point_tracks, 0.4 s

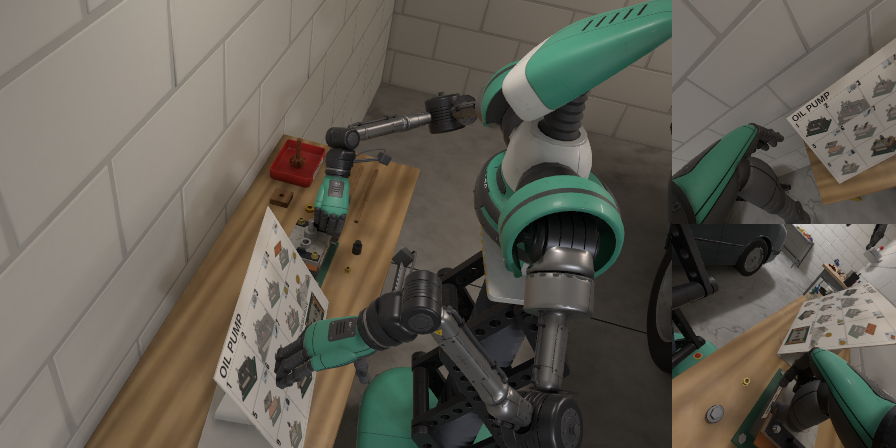R -1 19 1524, -10 74 67, -10 66 -74, 12, tips 15 28 124, 16 66 125, 7 44 74, -10 40 66, -21 39 59. L -16 216 943, -11 74 67, 99 14 0, 96, tips 15 12 123, 21 -106 124, 4 -106 125, -13 -107 122, -28 -104 102. Base. Camera 1132, 11 -74 -67
0: (340.3, 192.1, 1.443)
1: (335.4, 226.6, 1.535)
2: (334.1, 235.7, 1.512)
3: (0.015, 0.028, 0.124)
4: (0.016, 0.066, 0.125)
5: (0.007, 0.044, 0.074)
6: (-0.010, 0.040, 0.066)
7: (-0.021, 0.039, 0.059)
10: (332.4, 318.1, 0.863)
11: (363.1, 376.2, 0.943)
12: (284.5, 365.1, 0.942)
13: (0.015, 0.012, 0.123)
14: (0.021, -0.106, 0.124)
15: (0.004, -0.106, 0.125)
16: (-0.013, -0.107, 0.122)
17: (-0.028, -0.104, 0.102)
base: (0.000, 0.000, 0.000)

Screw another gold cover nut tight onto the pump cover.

0: (353.6, 219.5, 1.466)
1: (346.7, 252.0, 1.558)
2: (348.6, 261.5, 1.534)
4: (0.015, 0.066, 0.125)
10: (332.3, 318.2, 0.863)
11: (363.1, 376.3, 0.943)
12: (284.4, 365.1, 0.942)
